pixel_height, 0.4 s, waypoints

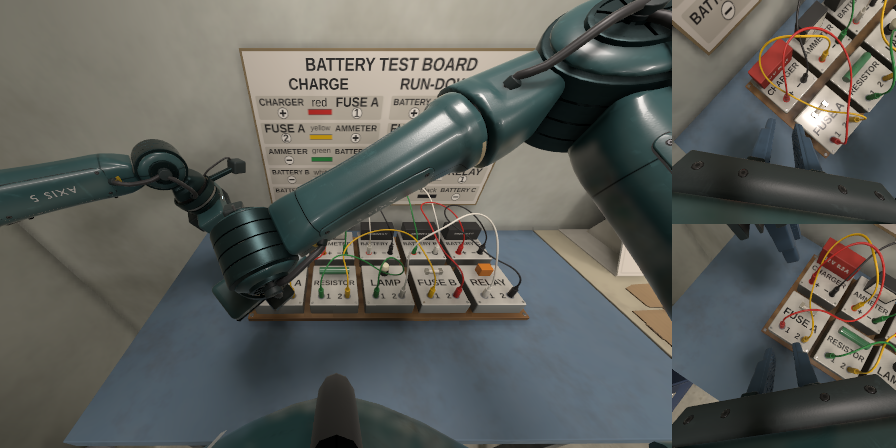R -118 323 234, -22 87 43, 70 -17 69, 25. L -198 325 379, 31 91 29, 50 11 -86, 25. Base. Head 0 38. Camera 469, 0 62 79, 100 0 0

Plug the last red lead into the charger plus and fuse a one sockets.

R266287153497497495500 L244231150498502505500 E500499
